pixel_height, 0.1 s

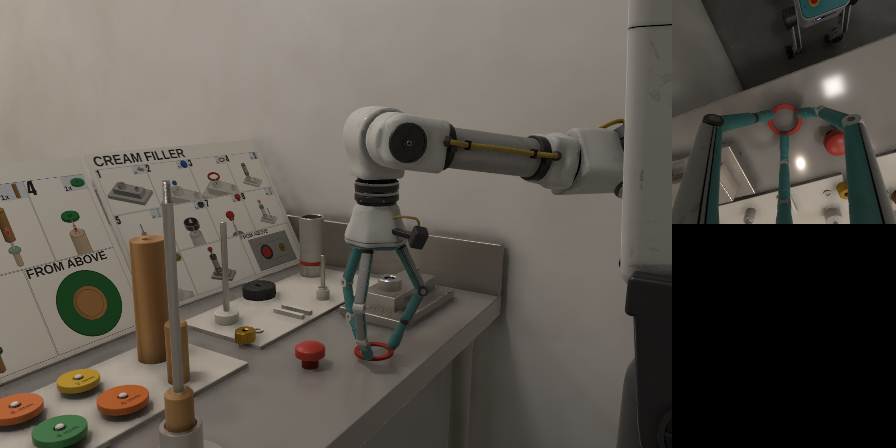R 56 348 795, 0 100 0, -99 0 -13, 41, tips 0 -24 198, 25 14 199, -23 14 199. Base. Camera 371, 0 22 98, 100 0 0

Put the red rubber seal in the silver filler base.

R377305064500500500485t500508498i488494497m510493497
